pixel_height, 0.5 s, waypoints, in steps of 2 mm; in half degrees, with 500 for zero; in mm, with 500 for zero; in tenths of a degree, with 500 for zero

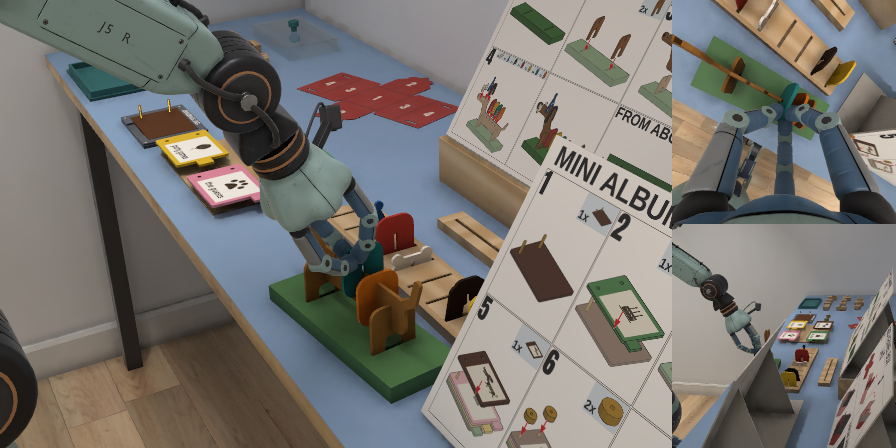R -13 513 911, 38 88 28, 56 2 -83, 0, tips 0 -9 146, 5 5 145, -6 5 144. Base. Camera 1429, -3 46 89, 100 5 0

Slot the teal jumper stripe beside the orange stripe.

R350272446500500500518t500521486i477484480m522486482
